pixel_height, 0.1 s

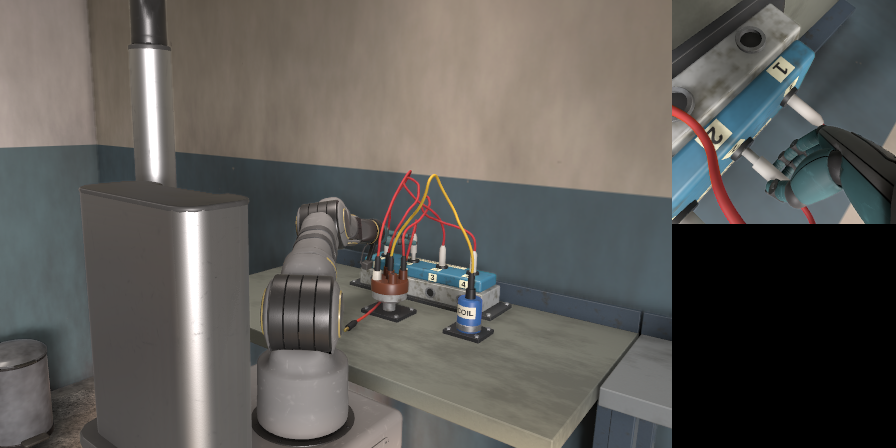R 202 325 1411, 98 19 10, -11 6 99, 10, tips 13 29 104, 18 52 105, 4 52 105. Base. Camera 463, 0 19 98, 100 -1 0

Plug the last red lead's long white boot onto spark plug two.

R411243131500500500490t499511496i500492497m500495498 B500500500
